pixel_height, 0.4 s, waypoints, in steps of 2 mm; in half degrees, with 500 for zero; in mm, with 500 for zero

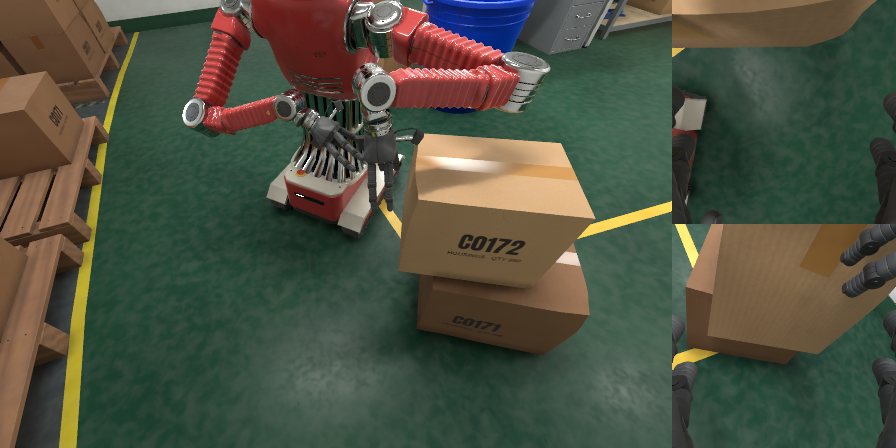R 44 542 704, 80 47 -38, -19 -40 -90, 126, tips 18 -74 147, 18 74 147, -18 74 147, -18 -74 147. L 100 514 552, 17 98 -9, -22 -5 -97, 126, tips 18 74 146, 18 -74 146, -18 -74 147, -18 74 147. Camera 1092, -3 77 64, 100 4 0

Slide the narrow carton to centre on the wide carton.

R352146282500500499500t500501500i500500500m500500500r500500500 L382194258487495490500t500500500m500500500r500500500
